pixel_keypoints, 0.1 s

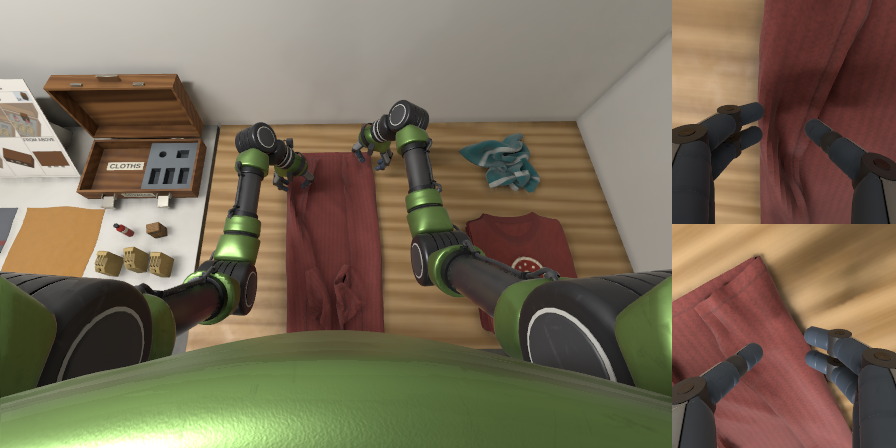R 108 -195 945, 1 34 94, 94 32 -13, 36, tips 0 -27 146, 12 26 146, -12 26 147. L -127 -120 934, -4 33 94, 100 1 3, 36, tips 0 27 146, 12 -26 147, -12 -26 146. Base. Head 0 68. Camera 886, 0 -37 -93

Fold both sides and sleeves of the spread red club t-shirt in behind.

R546364504533395504546404504t500500500i500500500m500500500 L461414506474445505453444504t500500500i500500500m500500500 E500499
